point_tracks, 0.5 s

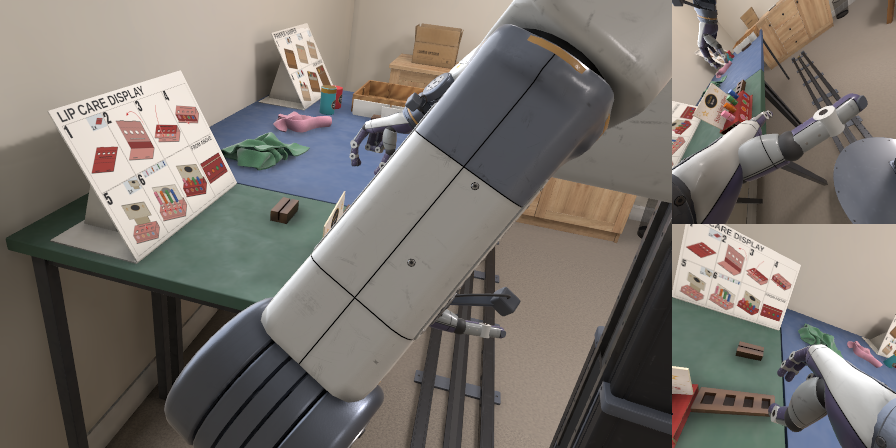R 70 -130 1159, -32 89 32, -80 -43 41, 40, tips 15 19 124, 24 74 125, 6 75 125, -10 40 66, -21 39 59. L 112 194 775, -6 88 46, -9 46 -89, 96, tips 123 -21 42, 27 -144 97, 4 -153 102, -18 -145 97, -39 -123 85. Base. Camera 1350, 10 -88 -46
0: (385.3, 112.2, 1.121)
1: (377.9, 169.5, 1.147)
2: (355.4, 159.0, 1.172)
3: (0.015, 0.019, 0.124)
4: (0.024, 0.074, 0.125)
5: (0.006, 0.075, 0.125)
6: (-0.010, 0.040, 0.066)
7: (-0.021, 0.039, 0.059)
10: (421.5, 286.7, 0.720)
11: (412.4, 382.2, 0.724)
12: (409.1, 328.9, 0.827)
13: (0.123, -0.021, 0.042)
14: (0.027, -0.144, 0.097)
15: (0.004, -0.153, 0.102)
16: (-0.018, -0.145, 0.097)
17: (-0.039, -0.123, 0.085)
base: (0.000, 0.000, 0.000)

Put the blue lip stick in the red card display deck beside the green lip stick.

0: (385.4, 109.9, 1.130)
1: (378.3, 166.8, 1.156)
2: (355.4, 156.5, 1.180)
7: (-0.022, 0.039, 0.060)
10: (421.6, 286.7, 0.720)
11: (412.5, 382.2, 0.724)
12: (409.2, 328.8, 0.827)
13: (0.123, -0.021, 0.043)
15: (0.004, -0.153, 0.101)
16: (-0.019, -0.146, 0.097)
